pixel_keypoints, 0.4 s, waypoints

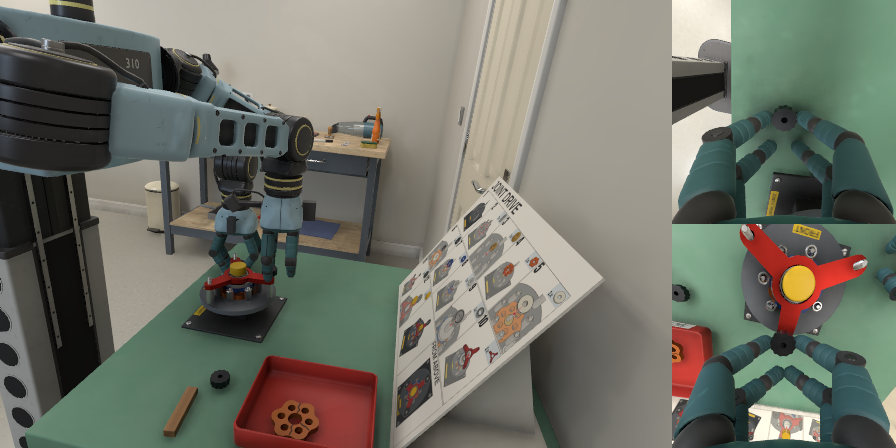R -94 76 655, -8 94 34, -5 -35 94, 20, tips 18 -19 131, 19 18 131, -19 7 127, -19 -7 127. L -214 89 831, -9 94 34, 100 9 1, 23, tips 19 20 132, 19 -19 132, -19 -16 131, -19 16 131. Base. Camera 403, 9 -94 -34

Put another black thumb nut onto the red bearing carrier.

R444462514449570514436552513t500495500i500505500m500505501r500495501 L400482500406560500395559500t500490496i500516494m500512495r500488495 B500500500
